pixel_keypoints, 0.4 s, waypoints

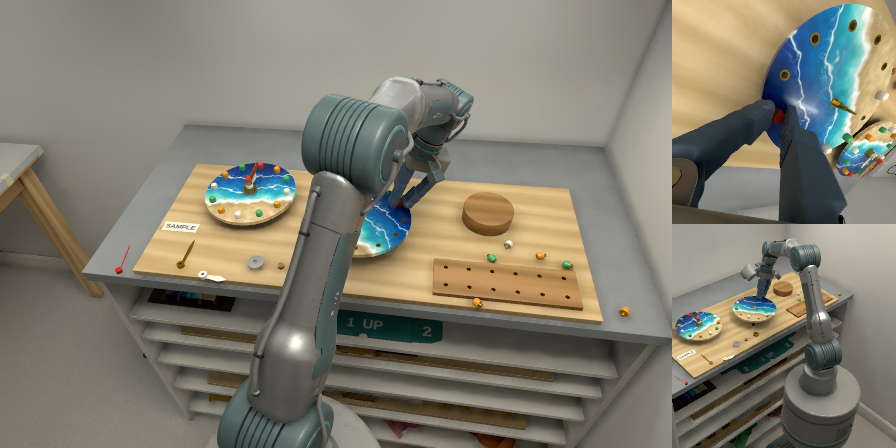R 133 -51 1046, -30 69 66, -95 -18 -24, 14. Base. Camera 789, -5 -71 -71

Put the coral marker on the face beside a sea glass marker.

R581401500567467501551462499 B500500500
